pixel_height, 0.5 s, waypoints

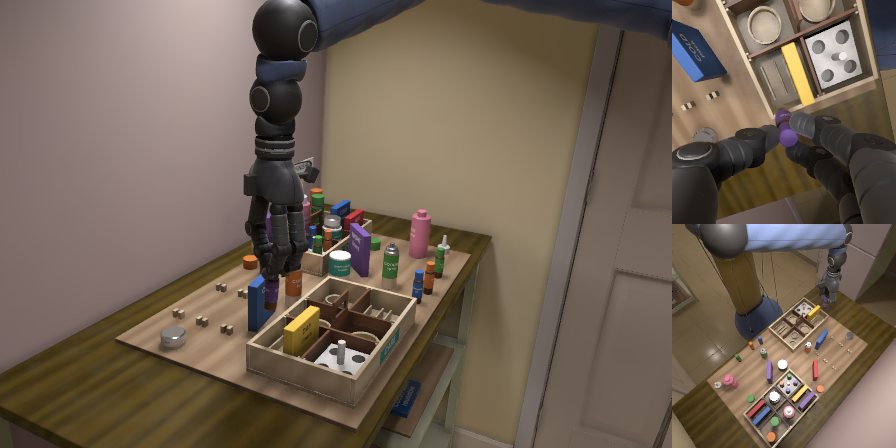R -86 354 788, -1 100 -1, 62 0 -78, 6, tips 0 -15 175, 15 15 178, -15 13 177. Base. Camera 568, 2 34 94, 100 -5 0

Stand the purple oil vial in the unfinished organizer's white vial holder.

R305269213498541497494t500507497i500493498m500494498 B500500500
